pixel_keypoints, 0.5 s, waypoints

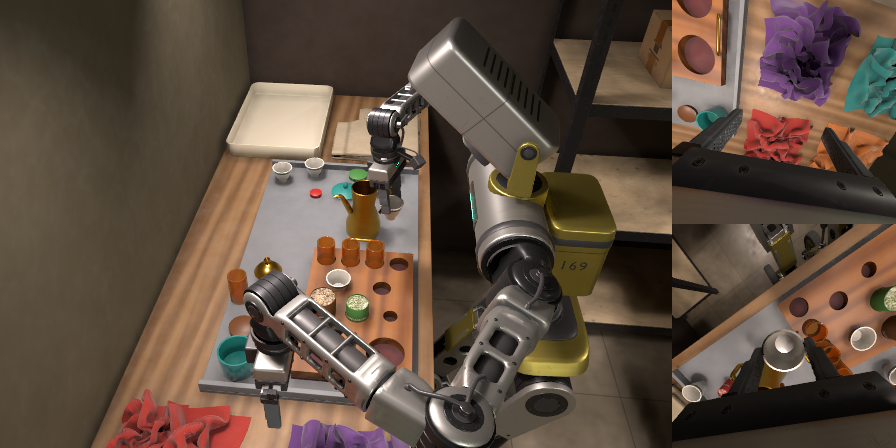R 132 -54 1411, 14 79 59, -44 58 -68, 56. L -88 261 947, 0 76 65, -10 64 -76, 110. Base. Camera 1063, 0 -76 -65

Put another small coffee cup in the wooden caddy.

R542486460552535462542563462 L440670499437796500451693500 B500500500
